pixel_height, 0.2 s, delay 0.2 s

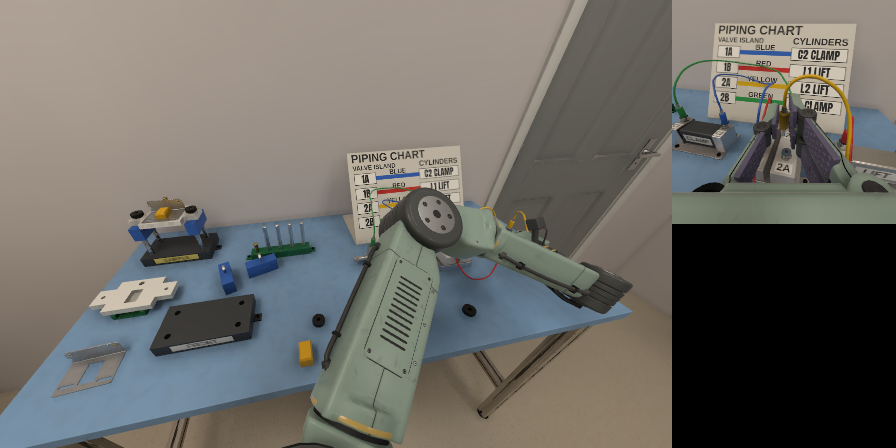R 371 344 496, -38 8 92, 92 -2 39, 11. Base. Camera 487, 0 57 82, 100 0 0

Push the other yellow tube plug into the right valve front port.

R470231118498499502489 B500500500
